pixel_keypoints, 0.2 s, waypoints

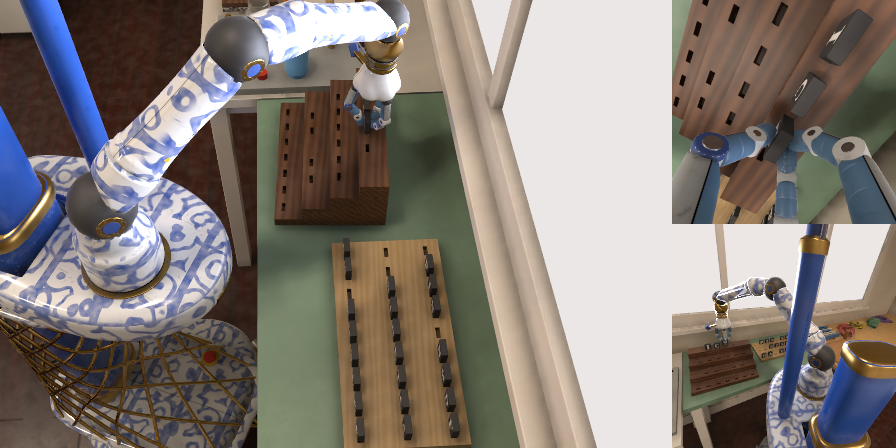R 69 -212 1448, -9 58 81, 100 5 7, 7, tips 0 -16 147, 6 7 143, -6 7 144. Base. Camera 1218, 1 -58 -81

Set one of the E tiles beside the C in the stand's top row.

R541281503528346503537346503t500513494i493493495m508492495 B500500500
